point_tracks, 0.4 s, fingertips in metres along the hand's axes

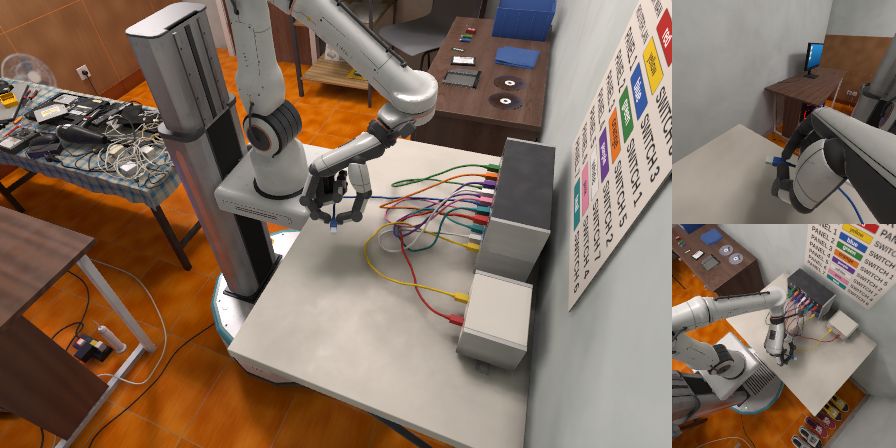R -5 0 813, -7 96 28, -99 -9 6, 0, tips 25 52 154, 26 82 156, 9 64 89, -14 60 80, -31 59 72. Base. Camera 698, -5 -68 -73
0: (336.6, 164.9, 0.780)
1: (337.3, 223.6, 0.813)
2: (327.6, 222.7, 0.814)
3 thumb: (0.025, 0.052, 0.154)
4 index: (0.026, 0.082, 0.156)
5 middle: (0.009, 0.064, 0.089)
6 ring: (-0.014, 0.060, 0.080)
7 little: (-0.031, 0.059, 0.072)
base: (0.000, 0.000, 0.000)

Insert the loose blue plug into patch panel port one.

0: (351.4, 136.5, 0.797)
1: (359.9, 194.1, 0.832)
2: (350.7, 195.2, 0.829)
3 thumb: (0.027, 0.065, 0.148)
4 index: (0.028, 0.070, 0.150)
6 ring: (-0.014, 0.061, 0.080)
7 little: (-0.030, 0.059, 0.073)
